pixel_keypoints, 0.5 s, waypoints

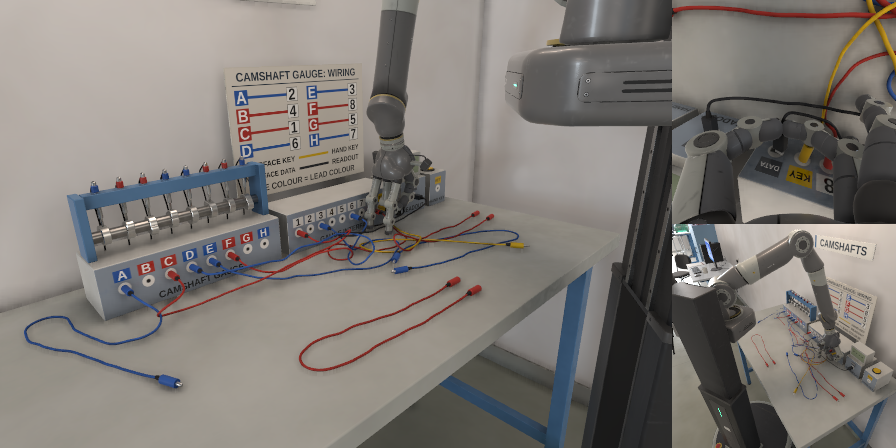R 172 -44 1195, 18 84 51, -67 49 -57, 0, tips 0 -13 159, 30 94 176, 0 7 161, -30 94 176. Base. Camera 1255, -4 -94 -33

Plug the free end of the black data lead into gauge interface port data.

R555412499562470500558475499t500510494i500500500m500489492r500500500
